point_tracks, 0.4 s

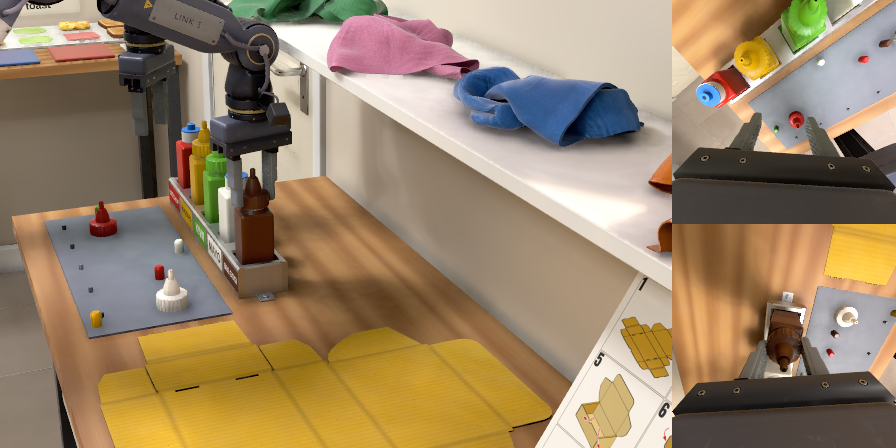R -122 -43 1525, 0 93 37, -81 22 -54, 44. L -305 -168 1708, -1 93 37, -30 36 -89, 60. Base. Camera 678, 0 -93 -37
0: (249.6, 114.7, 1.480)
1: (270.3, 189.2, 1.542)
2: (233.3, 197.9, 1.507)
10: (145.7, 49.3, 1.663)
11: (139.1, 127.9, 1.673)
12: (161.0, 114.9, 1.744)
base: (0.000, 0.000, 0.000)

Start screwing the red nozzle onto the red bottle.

0: (250.4, 115.3, 1.481)
1: (269.8, 196.4, 1.516)
2: (235.6, 191.9, 1.533)
10: (104.0, 102.2, 1.682)
11: (117.3, 179.1, 1.695)
12: (102.4, 165.3, 1.759)
